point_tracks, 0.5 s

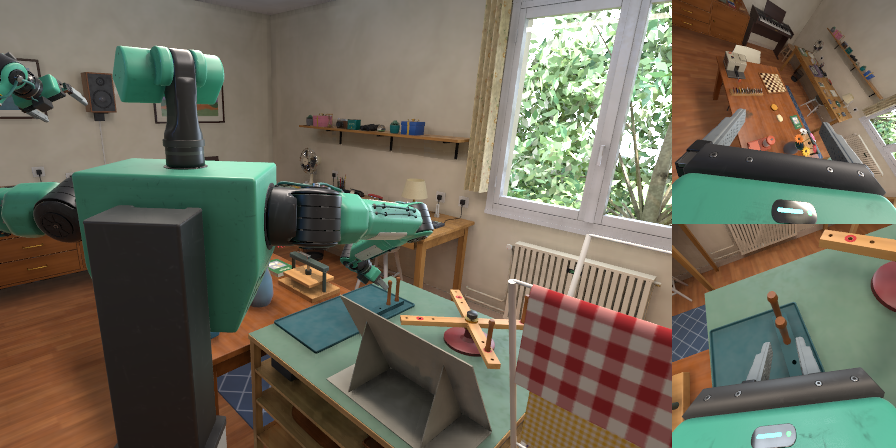R 176 234 1568, 58 59 56, 53 26 -81, 35. L -788 -332 1173, 3 16 99, 91 -42 4, 110. Base. Camera 786, 3 -96 -29
0: (363.8, 267.1, 1.501)
1: (376.1, 280.8, 1.591)
2: (385.0, 286.3, 1.546)
10: (30.6, 87.9, 1.055)
11: (83.5, 99.2, 1.176)
12: (41.3, 117.3, 1.170)
base: (0.000, 0.000, 0.000)

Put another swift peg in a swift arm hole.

0: (364.3, 267.6, 1.503)
1: (376.4, 281.2, 1.594)
2: (385.4, 286.6, 1.549)
10: (30.7, 87.9, 1.054)
11: (83.5, 99.1, 1.175)
12: (41.3, 117.3, 1.170)
